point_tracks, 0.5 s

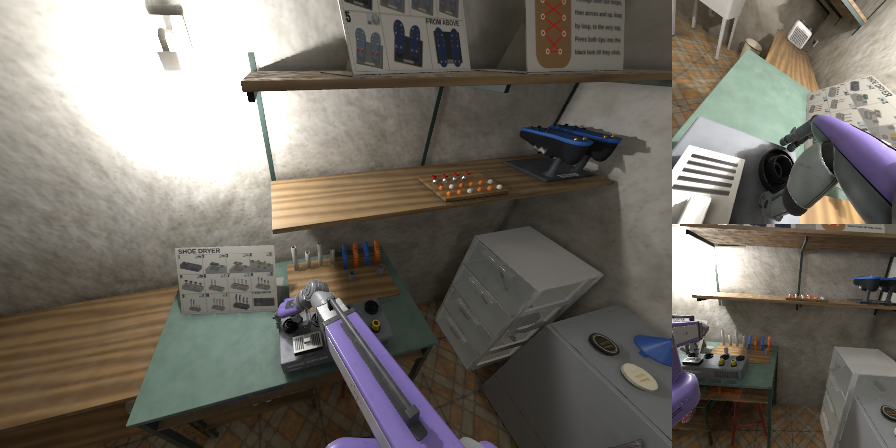R -177 383 851, 0 80 60, -99 -7 8, 68, tips 15 6 123, 24 88 123, 7 89 123, -8 31 78, -18 32 70. Base. Camera 922, 0 -80 -60
0: (284.2, 305.4, 0.779)
1: (299.7, 325.0, 0.847)
2: (277.1, 322.6, 0.855)
3: (0.015, 0.006, 0.123)
4: (0.024, 0.088, 0.123)
5: (0.007, 0.089, 0.123)
6: (-0.008, 0.031, 0.078)
7: (-0.018, 0.032, 0.070)
base: (0.000, 0.000, 0.000)

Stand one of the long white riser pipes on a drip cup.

0: (284.7, 285.6, 0.792)
1: (298.8, 309.1, 0.851)
2: (277.6, 304.3, 0.867)
3: (0.015, 0.007, 0.122)
6: (-0.008, 0.031, 0.077)
